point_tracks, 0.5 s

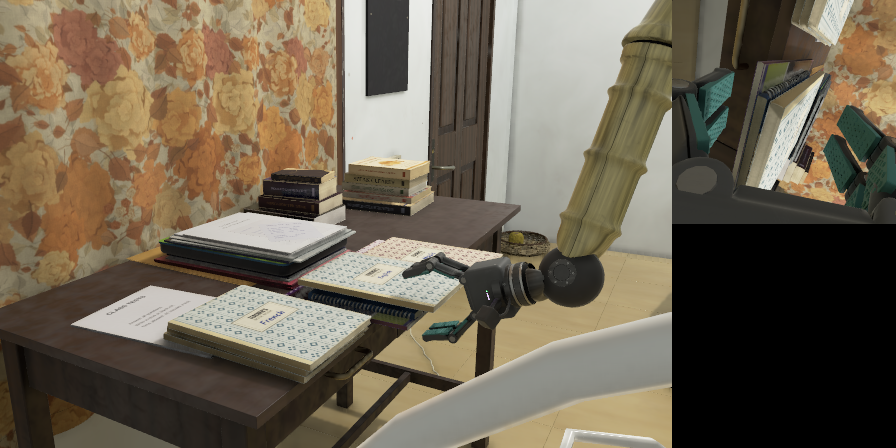R 139 122 1001, -81 22 54, -31 -95 -8, 92. Base. Camera 426, -1 -96 -27
0: (494.1, 287.9, 0.936)
1: (433.0, 332.9, 1.006)
2: (411.9, 267.0, 0.996)
base: (0.000, 0.000, 0.000)

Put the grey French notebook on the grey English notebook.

0: (442.5, 309.3, 0.857)
1: (390.3, 368.3, 0.922)
2: (356.5, 299.3, 0.923)
